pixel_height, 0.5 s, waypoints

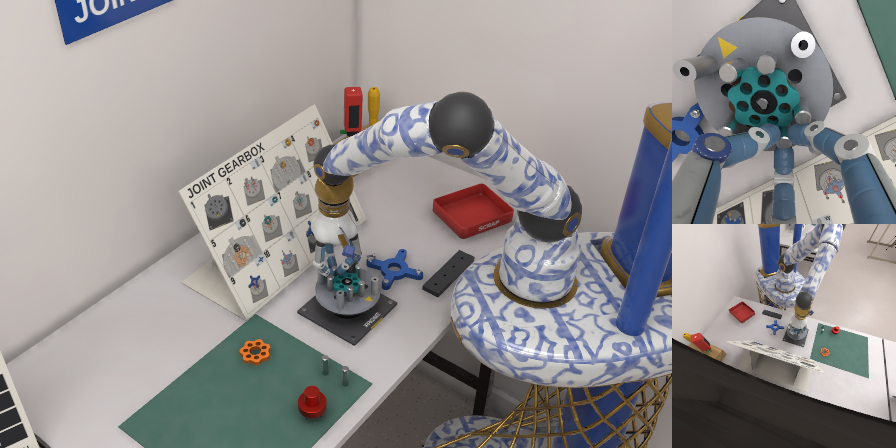R -8 1054 1192, 0 100 0, -98 0 22, 9, tips 0 -12 146, 11 6 146, -11 6 146. Base. Camera 1148, 0 62 78, 100 0 0

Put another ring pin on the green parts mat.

R333263102500500500491t500507497i491495495m509495495 B500500500
